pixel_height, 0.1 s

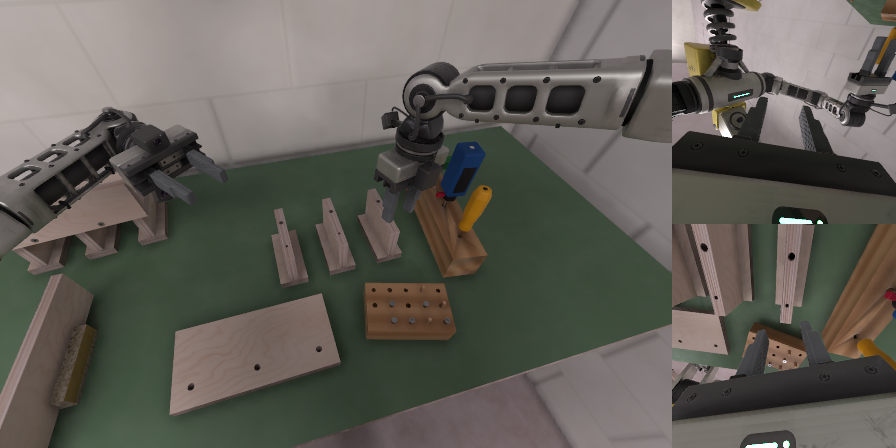R 115 384 356, -6 99 -9, 82 10 56, 42. L -182 265 295, 81 0 -58, 58 0 81, 42. Base. Head 0 50. Camera 535, 0 77 64, 100 0 0

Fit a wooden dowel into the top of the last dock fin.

R405220154507484510500 L202182270500500500500 B500500500 E501500
